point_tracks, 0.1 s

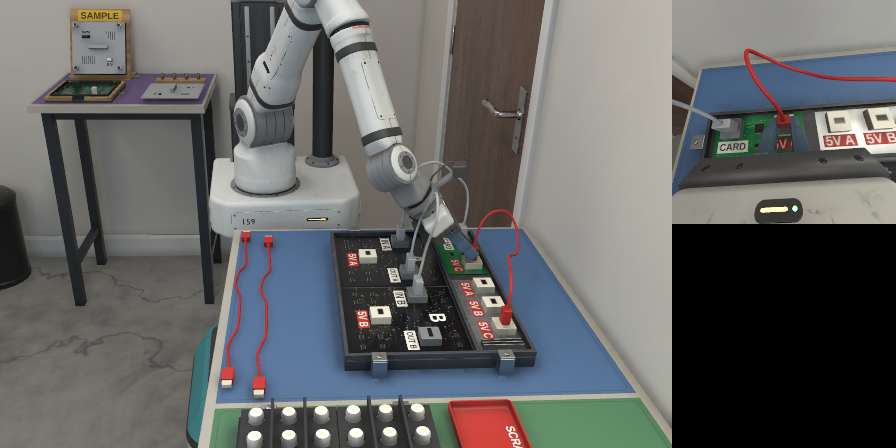R 246 47 1241, 67 64 38, 7 45 -89, 17. Base. Camera 1460, 2 -90 -44
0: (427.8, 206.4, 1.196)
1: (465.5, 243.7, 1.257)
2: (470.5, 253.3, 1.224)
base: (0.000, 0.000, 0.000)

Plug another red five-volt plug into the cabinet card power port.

0: (428.5, 205.2, 1.194)
1: (467.5, 244.8, 1.248)
2: (470.2, 249.9, 1.230)
